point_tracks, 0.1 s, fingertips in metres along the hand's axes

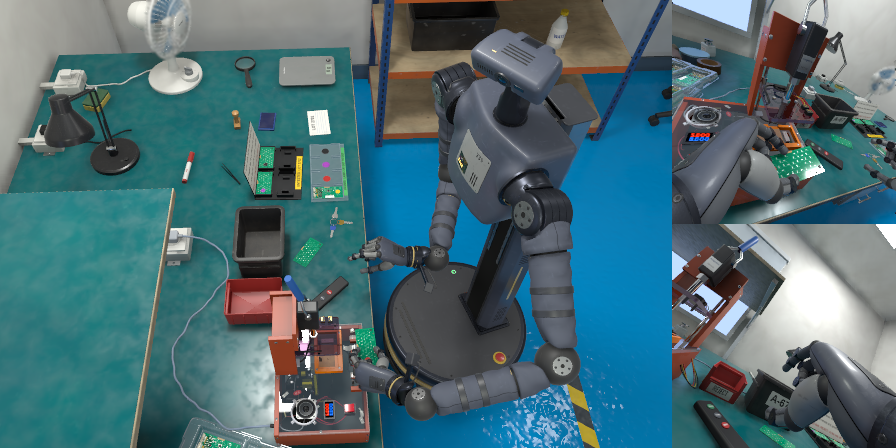R 64 114 1667, -87 31 38, -49 -54 -69, 37, tips 15 11 124, 15 83 126, 7 43 74, -10 40 66, -21 39 60. L 77 321 1489, -4 -36 93, 100 -2 4, 20, tips 15 -22 124, 16 -69 125, 7 -45 62, -10 -43 56, -22 -42 51. Base. Camera 1542, 0 -59 -81
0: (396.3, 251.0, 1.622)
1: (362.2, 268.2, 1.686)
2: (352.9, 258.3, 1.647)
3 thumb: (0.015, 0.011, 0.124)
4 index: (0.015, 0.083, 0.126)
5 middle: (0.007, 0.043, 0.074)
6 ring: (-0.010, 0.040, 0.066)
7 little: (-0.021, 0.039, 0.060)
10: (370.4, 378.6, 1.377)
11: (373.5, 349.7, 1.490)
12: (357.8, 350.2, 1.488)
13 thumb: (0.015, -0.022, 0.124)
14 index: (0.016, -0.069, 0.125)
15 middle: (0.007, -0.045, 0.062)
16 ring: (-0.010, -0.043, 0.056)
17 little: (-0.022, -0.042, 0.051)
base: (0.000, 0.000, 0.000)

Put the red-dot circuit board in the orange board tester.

0: (389.8, 251.3, 1.619)
1: (358.8, 271.6, 1.687)
2: (347.8, 260.5, 1.656)
4 index: (0.015, 0.082, 0.126)
5 middle: (0.007, 0.043, 0.073)
6 ring: (-0.010, 0.040, 0.065)
7 little: (-0.021, 0.039, 0.059)
10: (369.5, 386.6, 1.364)
11: (369.7, 358.1, 1.478)
12: (359.8, 358.4, 1.477)
13 thumb: (0.016, -0.031, 0.122)
14 index: (0.017, -0.062, 0.123)
17 little: (-0.021, -0.041, 0.051)
